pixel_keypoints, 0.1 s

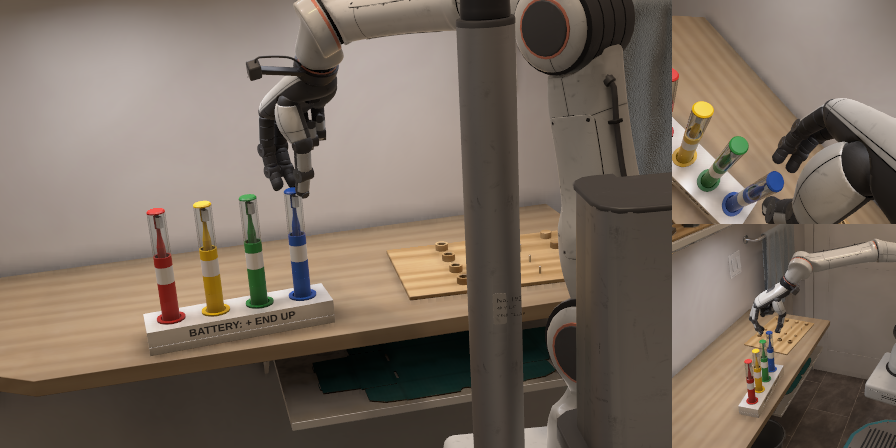R -69 -68 1505, 9 95 31, -46 -24 86, 45, tips 21 33 176, 34 99 178, 8 99 177, -14 58 84, -31 57 76. Camera 639, -8 -95 -31

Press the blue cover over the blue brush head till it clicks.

R448293485466414480445400490t500492500i500508500m501508500r500500507l501499505
